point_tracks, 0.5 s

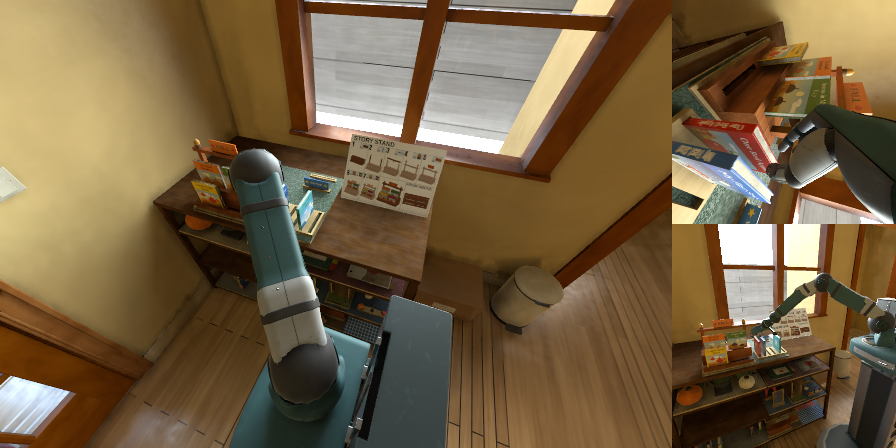R -282 -149 1061, 32 11 94, -86 -37 34, 12, tips 15 28 124, 15 66 125, 6 43 74. Base. Head -70 47. Camera 843, 0 -68 -73
0: (248.2, 179.0, 0.948)
1: (269.8, 188.2, 1.056)
2: (263.9, 185.8, 1.066)
3: (0.015, 0.028, 0.124)
4: (0.015, 0.066, 0.125)
5: (0.006, 0.043, 0.074)
base: (0.000, 0.000, 0.000)
head: (-1.220, 0.820)

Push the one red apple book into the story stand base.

0: (250.2, 184.7, 0.968)
1: (271.2, 193.1, 1.075)
2: (265.4, 190.7, 1.086)
4: (0.015, 0.065, 0.125)
5: (0.006, 0.043, 0.075)
